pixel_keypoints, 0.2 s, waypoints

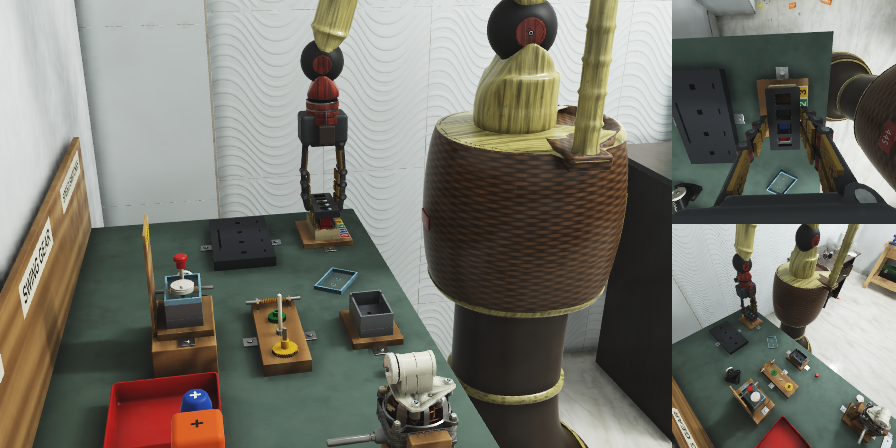R -27 -51 1493, 0 92 38, 98 -7 19, 49. Camera 605, 0 -92 -38

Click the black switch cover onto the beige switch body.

R486378501471465502500461501
